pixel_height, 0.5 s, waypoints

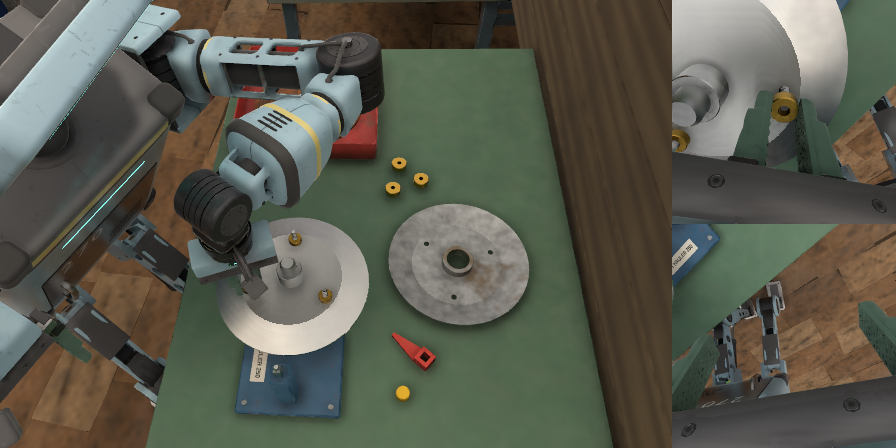R -329 527 143, 0 100 0, -49 0 -87, 110. L -177 729 374, 0 100 0, -96 0 -29, 19. Base. Camera 882, -5 84 55, 100 6 0

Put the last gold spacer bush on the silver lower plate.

R034403355 L250290127500501500515
